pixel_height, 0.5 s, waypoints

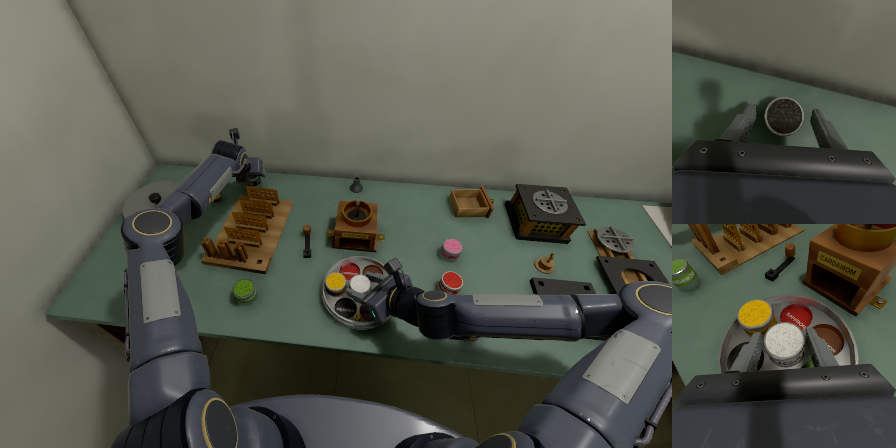R 60 672 380, -55 57 60, 74 0 68, 57. L -279 669 785, -3 79 61, 100 0 5, 72. Base. Head 7 49. Camera 719, 0 76 65, 100 0 0

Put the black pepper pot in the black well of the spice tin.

R360284047 L250174044500500500475 B500500500
